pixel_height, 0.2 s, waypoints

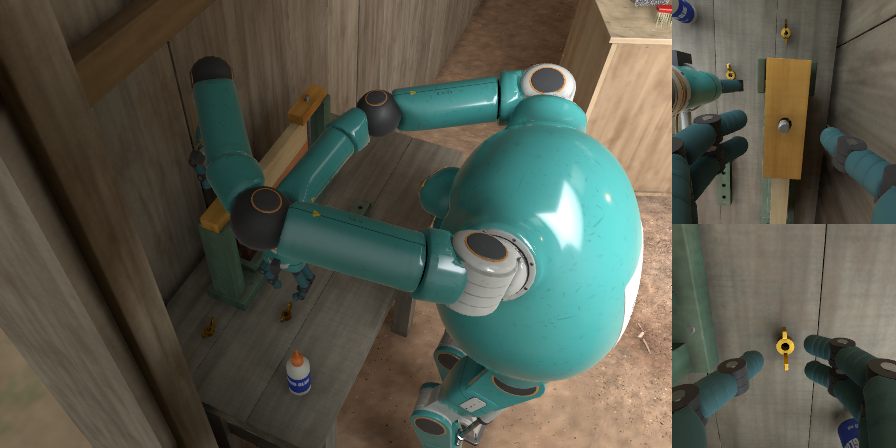R -106 1075 765, 0 100 1, 93 0 -37, 31, tips 0 -25 145, 12 23 147, -12 24 147. L -222 854 842, -4 99 -13, -91 2 42, 57, tips 0 38 145, 12 -36 147, -12 -36 147. Base. Camera 1162, 0 75 66, 100 0 0

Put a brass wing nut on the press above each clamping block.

R283297069500500501501t500500500i500500500m500500500 L222187308500500500501t500500500i500500500m500500500
